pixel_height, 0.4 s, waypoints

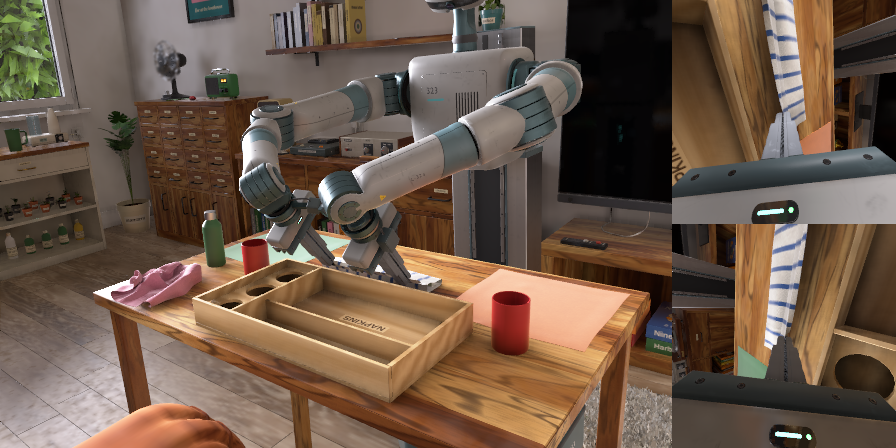R -47 418 1167, 41 77 49, -49 64 -59, 2. L 104 419 1036, 41 77 49, 49 -64 59, 2. Base. Camera 460, -2 28 96, 100 6 0

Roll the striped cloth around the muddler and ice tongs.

R326257042500500500501 L401275042500500500501 B500500500
